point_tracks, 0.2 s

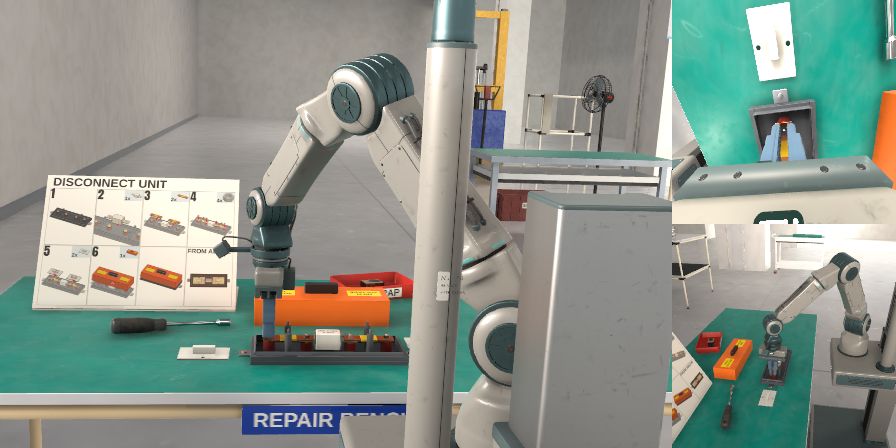R -121 189 1353, -4 98 18, -5 -18 98, 9. Base. Camera 1339, 4 -98 -18
0: (269.2, 263.3, 1.332)
1: (267.4, 330.7, 1.339)
2: (268.1, 325.5, 1.368)
base: (0.000, 0.000, 0.000)

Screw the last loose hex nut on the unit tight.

0: (269.0, 263.5, 1.331)
1: (266.2, 330.0, 1.344)
2: (269.0, 326.5, 1.363)
